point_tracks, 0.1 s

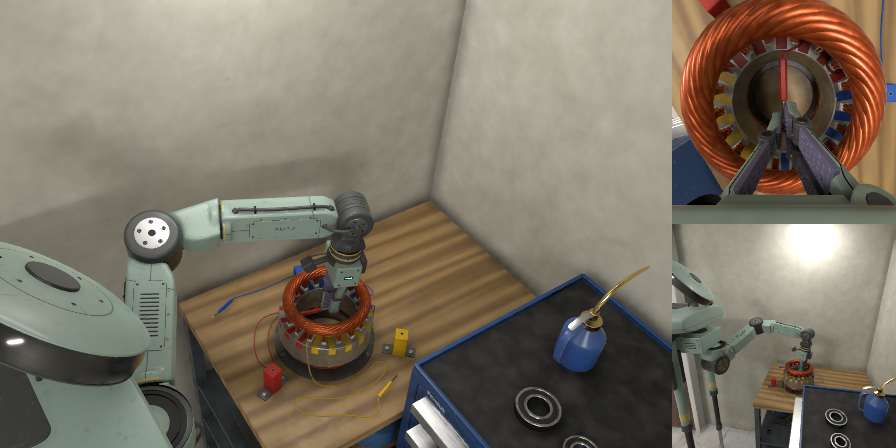R -5 168 1418, -15 75 64, -27 -66 70, 2. Base. Camera 1989, 5 -74 -67
0: (341.3, 262.2, 1.341)
1: (333.9, 307.0, 1.410)
2: (331.0, 299.1, 1.426)
base: (0.000, 0.000, 0.000)

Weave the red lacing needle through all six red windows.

0: (324.6, 265.3, 1.332)
1: (317.8, 309.8, 1.402)
2: (315.3, 302.7, 1.416)
